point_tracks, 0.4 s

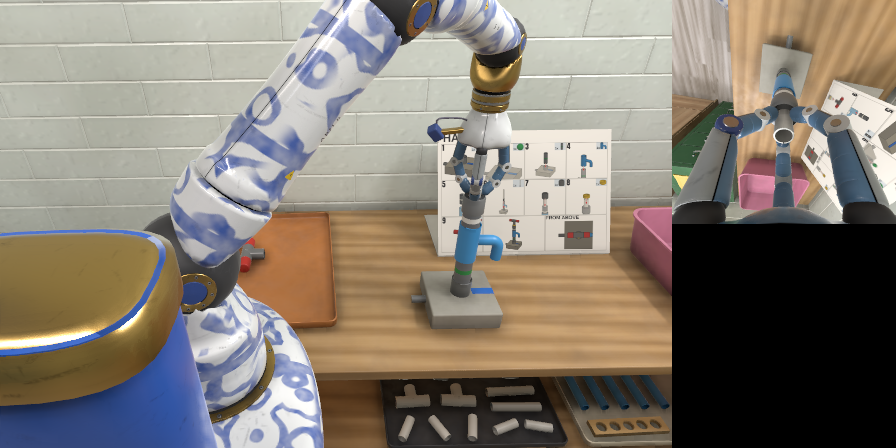R 252 -64 830, 2 84 54, 32 -52 79, 18, tips 0 -16 148, 14 8 147, -16 8 146. Base. Camera 1442, -1 -84 -54
0: (485.1, 123.6, 0.765)
1: (473.9, 192.1, 0.815)
2: (475.5, 182.6, 0.845)
3: (0.000, -0.016, 0.148)
4: (0.014, 0.008, 0.147)
5: (-0.016, 0.008, 0.146)
base: (0.000, 0.000, 0.000)

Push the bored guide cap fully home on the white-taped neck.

0: (485.9, 124.5, 0.769)
1: (474.6, 193.6, 0.817)
2: (476.5, 182.0, 0.853)
3: (0.000, -0.025, 0.145)
4: (0.016, 0.010, 0.147)
5: (-0.017, 0.010, 0.147)
